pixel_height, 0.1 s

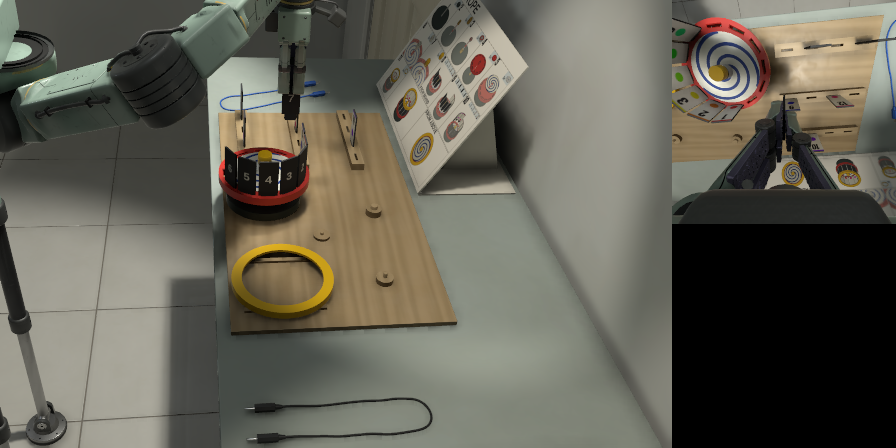R -22 640 1209, 1 100 0, -6 0 100, 2. Base. Camera 826, 5 61 79, 100 -9 0

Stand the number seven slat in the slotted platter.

R274088189499546501498
